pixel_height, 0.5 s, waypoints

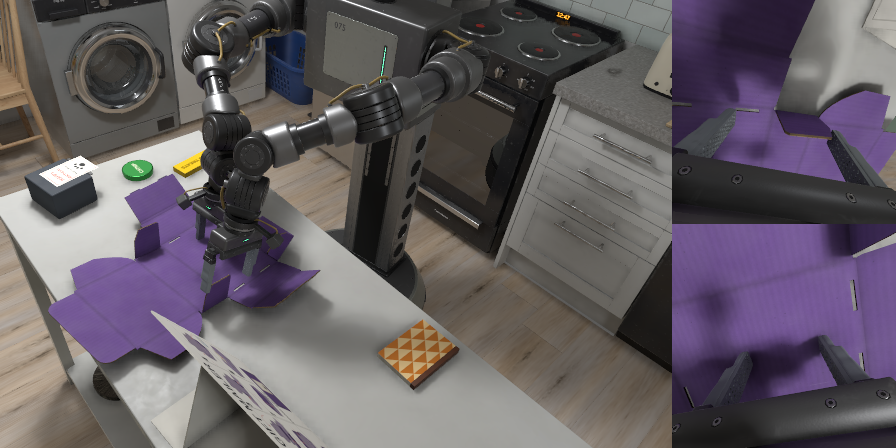R -220 902 963, -12 98 -15, -77 0 63, 80. L -161 857 811, -20 95 -24, -60 -31 -74, 110. Camera 918, 5 65 76, 100 -8 0

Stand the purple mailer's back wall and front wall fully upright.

R212246005500500500501 L240259085523500481500
